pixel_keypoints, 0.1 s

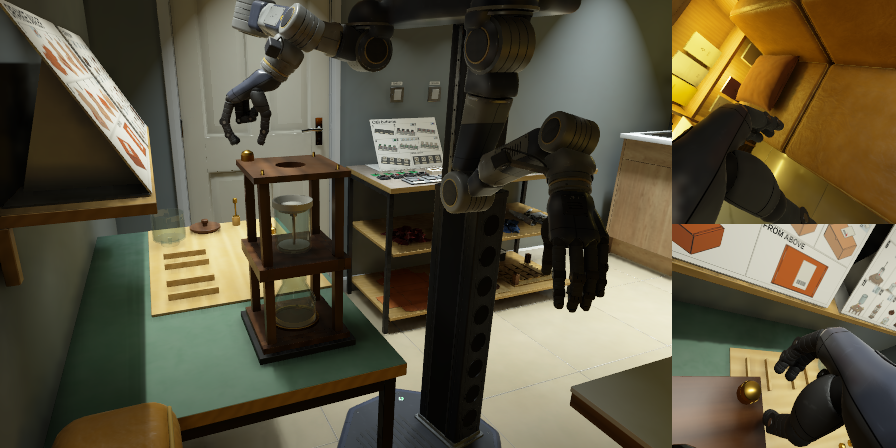R -179 -174 963, 0 95 31, -99 -6 16, 40, tips 15 19 124, 24 74 125, 7 74 125, -10 40 66, -22 39 59. L 331 90 718, 0 95 31, 21 -31 93, 96, tips 15 12 123, 21 -106 124, 4 -106 125, -13 -107 122, -28 -104 102. Base. Camera 547, 0 -95 -32

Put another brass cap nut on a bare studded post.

R411281550428369544400367552t500500500i500500500m500500500r500500500l500500500 L728473501 B500500500
